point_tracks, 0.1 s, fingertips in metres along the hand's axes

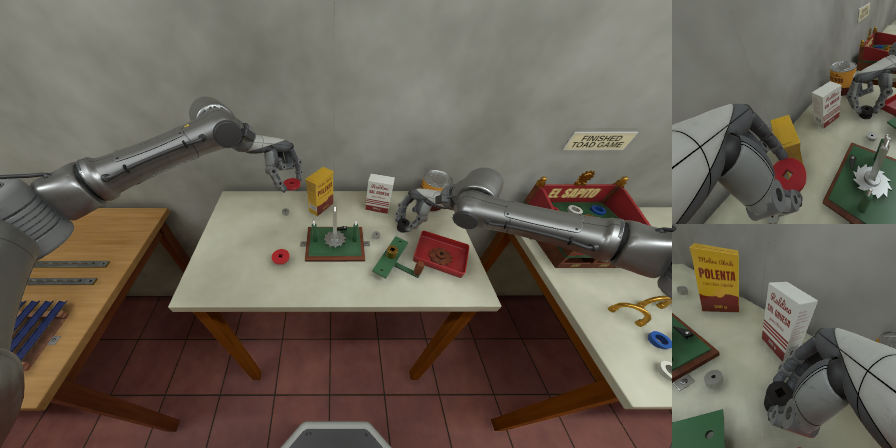R 203 -5 768, -36 73 59, -32 -69 65, 25, tips 15 29 134, 26 70 136, 7 70 135, -12 46 60. L -117 -115 694, 30 80 52, -57 59 -57, 26, tips 14 -20 134, 16 -76 135, 7 -49 68, -11 -47 60. Base. Head 0 46. Camera 1341, 0 -69 -72
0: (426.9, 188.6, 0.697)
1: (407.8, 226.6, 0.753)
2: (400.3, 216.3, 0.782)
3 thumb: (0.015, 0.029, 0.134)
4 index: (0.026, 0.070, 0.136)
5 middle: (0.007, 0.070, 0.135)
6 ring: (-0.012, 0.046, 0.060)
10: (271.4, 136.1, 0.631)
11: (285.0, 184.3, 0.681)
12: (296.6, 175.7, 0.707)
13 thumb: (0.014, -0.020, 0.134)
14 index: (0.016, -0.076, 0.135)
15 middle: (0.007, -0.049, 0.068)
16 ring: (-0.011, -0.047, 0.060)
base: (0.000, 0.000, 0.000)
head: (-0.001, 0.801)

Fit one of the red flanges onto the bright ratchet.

0: (426.8, 188.5, 0.697)
1: (406.4, 224.8, 0.758)
2: (401.4, 217.9, 0.778)
3 thumb: (0.017, 0.052, 0.127)
4 index: (0.024, 0.057, 0.132)
5 middle: (0.006, 0.061, 0.132)
10: (284.3, 133.1, 0.596)
11: (299.7, 182.6, 0.649)
12: (307.5, 176.6, 0.667)
13 thumb: (0.014, -0.046, 0.128)
14 index: (0.020, -0.051, 0.127)
15 middle: (0.007, -0.048, 0.068)
